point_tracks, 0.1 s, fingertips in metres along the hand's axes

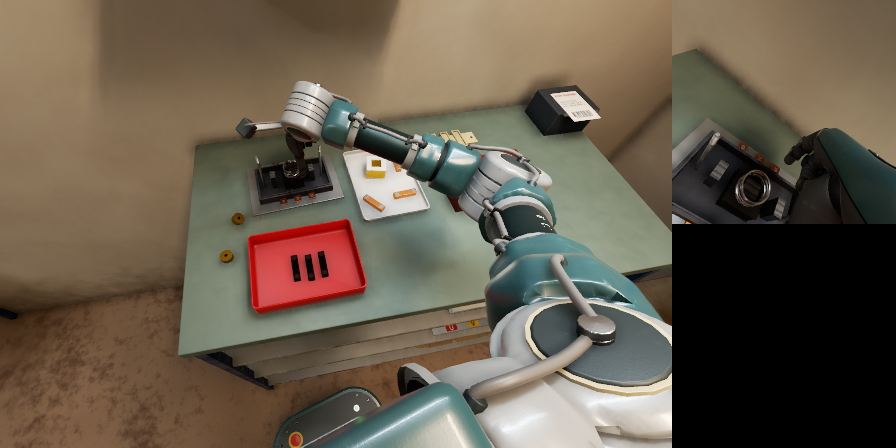R -85 -153 709, 0 54 84, -25 -82 52, 50, tips 15 2 124, 15 92 125, 6 43 74, -10 40 66, -21 39 59. Base. Head -24 57. Camera 605, 0 -54 -84
0: (291.4, 111.5, 0.608)
1: (300.5, 166.9, 0.691)
2: (294.8, 145.3, 0.727)
3 thumb: (0.015, 0.002, 0.124)
4 index: (0.015, 0.092, 0.125)
5 middle: (0.006, 0.043, 0.074)
6 ring: (-0.010, 0.040, 0.066)
7 little: (-0.021, 0.039, 0.059)
base: (0.000, 0.000, 0.000)
head: (-0.422, 1.001)

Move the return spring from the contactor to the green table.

0: (282.0, 113.9, 0.605)
1: (292.3, 169.3, 0.688)
2: (287.0, 147.4, 0.724)
6 ring: (-0.010, 0.040, 0.065)
base: (0.000, 0.000, -0.001)
